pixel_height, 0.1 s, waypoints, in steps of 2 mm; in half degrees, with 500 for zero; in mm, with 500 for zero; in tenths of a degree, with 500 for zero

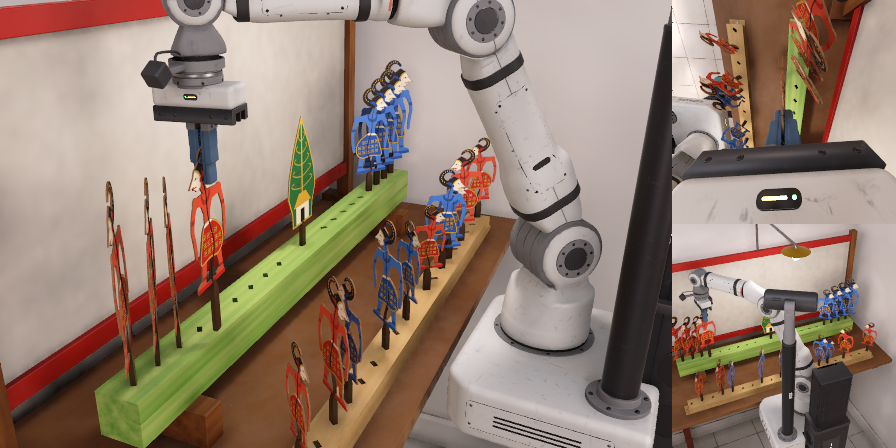R -172 284 872, 1 100 -1, -96 2 28, 2. Base. Camera 1468, 0 38 93, 100 0 0

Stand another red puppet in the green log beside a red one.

R183172587500451501498
